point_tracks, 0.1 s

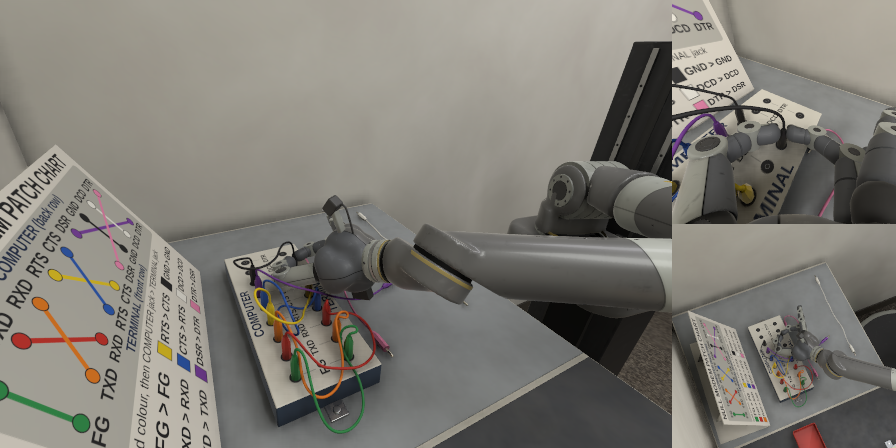R -78 61 593, -75 5 66, 59 -40 70, 6, tips 0 -16 158, 30 123 158, 0 12 159, -30 120 161. Base. Camera 1213, 1 -89 -46
0: (342.8, 259.1, 0.514)
1: (285.5, 261.2, 0.584)
2: (295.4, 254.4, 0.602)
3: (0.000, -0.016, 0.158)
4: (0.030, 0.123, 0.158)
5: (0.000, 0.012, 0.159)
6: (-0.030, 0.120, 0.161)
base: (0.000, 0.000, 0.000)

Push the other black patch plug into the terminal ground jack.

0: (342.4, 260.6, 0.516)
1: (286.4, 261.7, 0.588)
2: (294.2, 256.4, 0.602)
3: (0.000, 0.006, 0.143)
4: (0.030, 0.113, 0.166)
5: (0.000, -0.020, 0.134)
6: (-0.030, 0.114, 0.166)
